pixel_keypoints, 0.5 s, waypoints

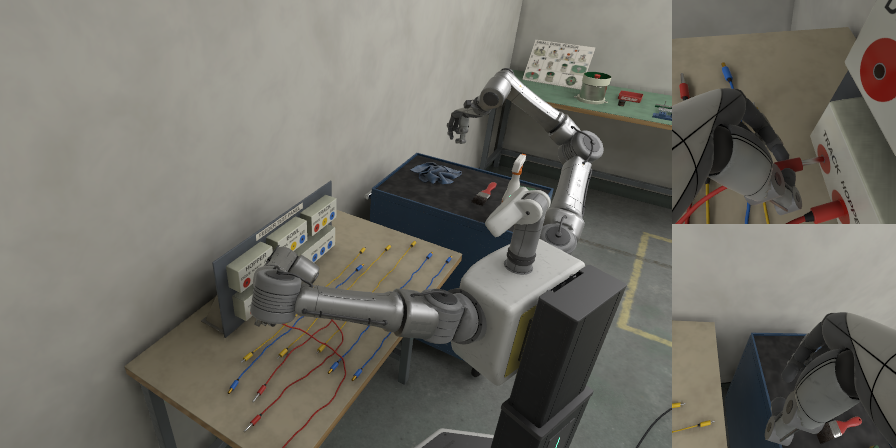R 413 -291 1755, -17 86 49, -33 -52 79, 9, tips 17 32 122, 18 69 124, 6 47 80, -10 43 72. L -223 283 1565, -32 37 87, 48 -73 49, 2, tips 18 -37 122, 19 -62 124, 7 -49 68, -11 -47 61. Base. Camera 1171, 1 -84 -54

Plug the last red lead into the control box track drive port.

R626325500618376503615373498t500499500i500500500m500500501r500500500 L433619503426630502424635505t502483494i504517491m500501500r500500500 B500500500
